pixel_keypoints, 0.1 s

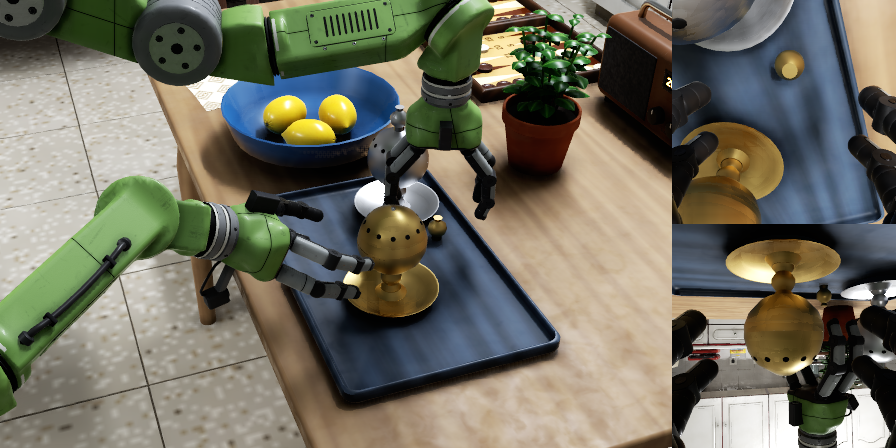R -7 32 1077, 75 15 64, -51 -49 71, 95, tips 19 -56 147, 18 55 147, -18 55 147, -18 -55 147. L 131 -31 1201, 0 82 58, 100 3 -4, 92, tips 19 54 147, 18 -54 147, -18 -54 147, -18 54 147. Camera 754, -1 -82 -58

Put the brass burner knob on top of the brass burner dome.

R410518500t500500500i500500500m500500500r500500500 L607347508646468509558467506t500500500i500500500r500500500
